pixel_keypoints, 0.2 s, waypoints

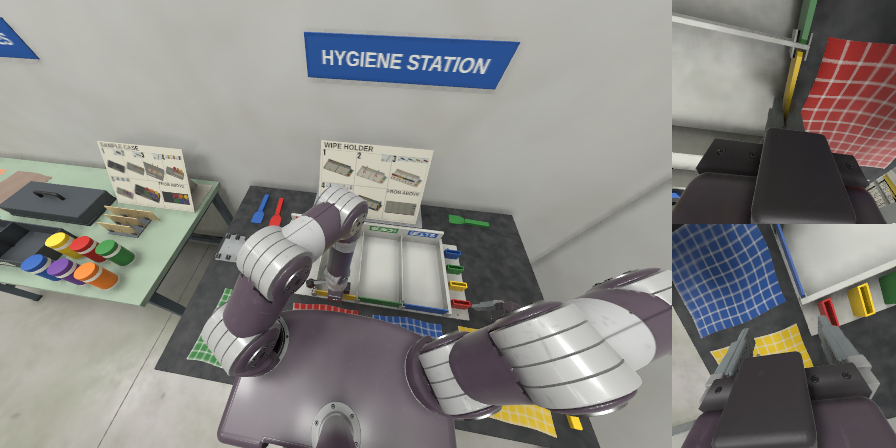R 436 306 688, -40 40 82, 36 -76 54, 92. L 2 271 848, 0 58 81, -16 80 -58, 7. Base. Camera 873, 0 -58 -81

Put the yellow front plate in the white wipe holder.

R681644501 L500588500499612496500597504 B500501500
